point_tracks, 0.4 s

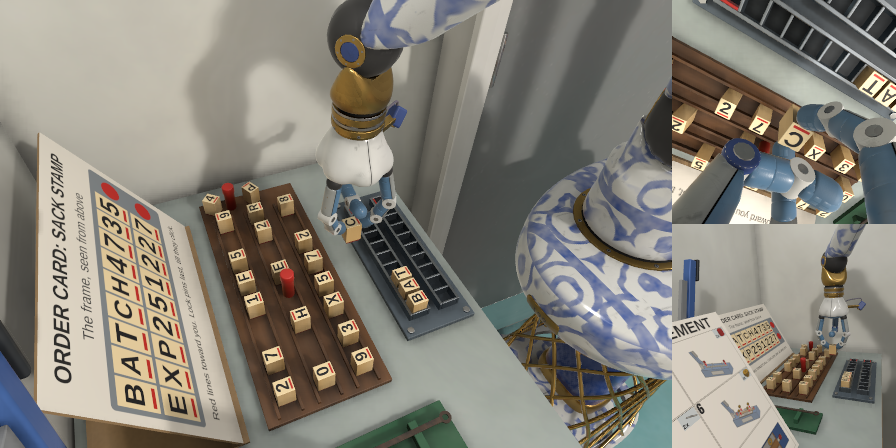R 17 -10 640, -5 67 74, 39 69 -61, 29, tips 0 29 102, 18 9 146, -16 9 147. Base. Camera 568, 1 -68 -73
0: (354.5, 144.6, 0.551)
1: (340.5, 203.3, 0.655)
2: (355.2, 228.2, 0.625)
3: (0.000, 0.029, 0.102)
4: (0.018, 0.009, 0.146)
5: (-0.016, 0.009, 0.147)
base: (0.000, 0.000, 0.000)

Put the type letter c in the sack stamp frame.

0: (407.4, 166.4, 0.558)
1: (387.8, 224.1, 0.658)
2: (399.4, 241.9, 0.638)
3: (0.000, 0.028, 0.102)
4: (0.011, 0.009, 0.144)
5: (-0.009, 0.008, 0.144)
